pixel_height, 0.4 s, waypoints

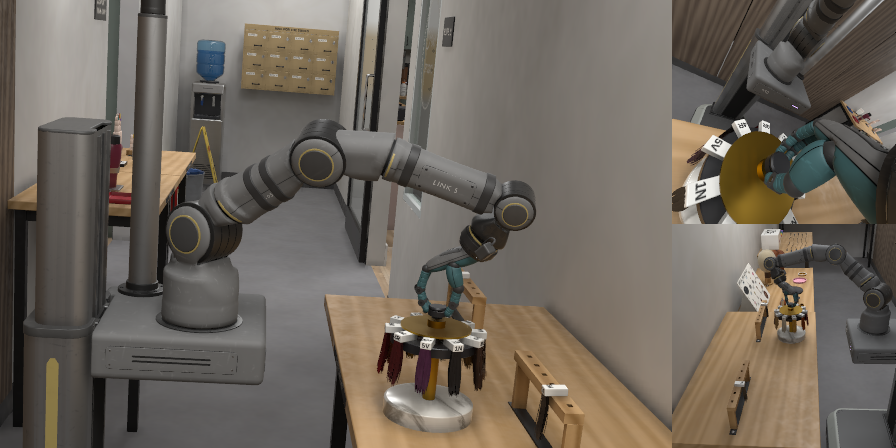R 201 408 1422, 0 100 0, -84 0 54, 25, tips 13 21 104, 18 58 105, 4 59 104. Base. Camera 594, 2 19 98, 100 -8 0

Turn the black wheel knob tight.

R436307185500587500485t501510498i499495499m500498500 B500500500
